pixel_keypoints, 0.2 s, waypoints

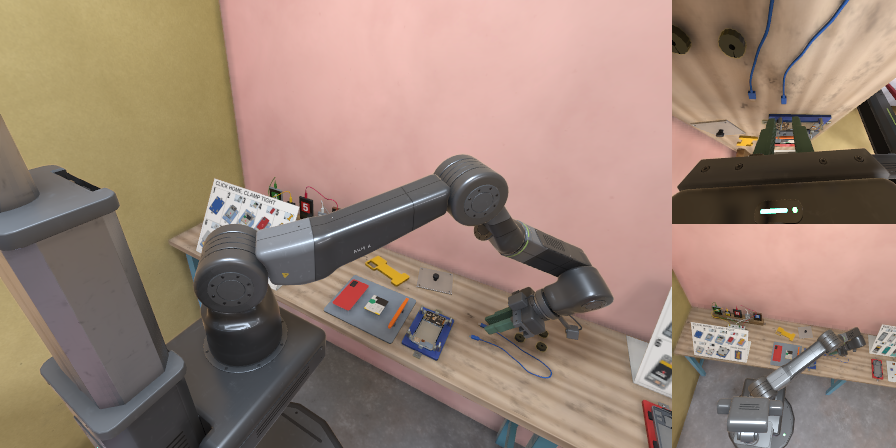R 391 253 836, -60 51 62, -38 50 -78, 23. Base. Camera 711, 2 -85 -52

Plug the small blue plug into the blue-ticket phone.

R701629497655644500654662500 B500500500
